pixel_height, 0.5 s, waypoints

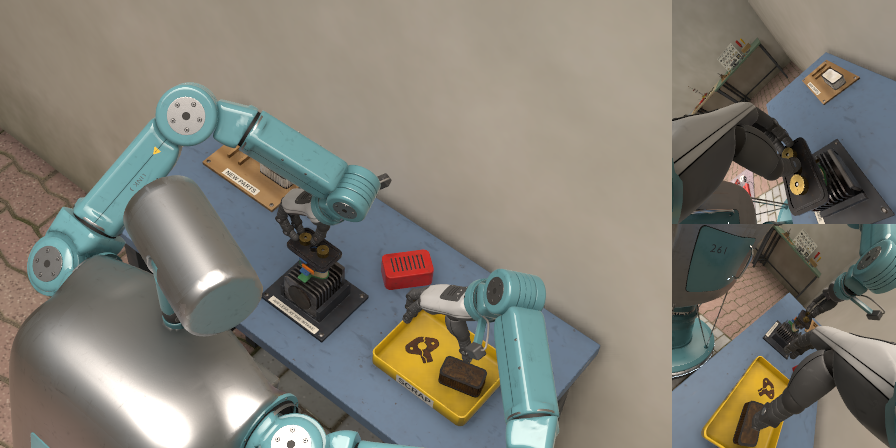R 178 1498 976, -1 100 0, -76 -1 65, 96, tips 15 -11 123, 21 104 124, 4 104 125. L -36 1515 1191, 0 100 0, 82 0 -57, 18, tips 16 -29 124, 21 -62 125, 4 -62 126. Base. Camera 1680, 1 78 63, 100 -1 0

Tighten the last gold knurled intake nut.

R437334183t500500500i500500500m500500500 L305234165500546500494t500498500i500508500m500505499 B500500500
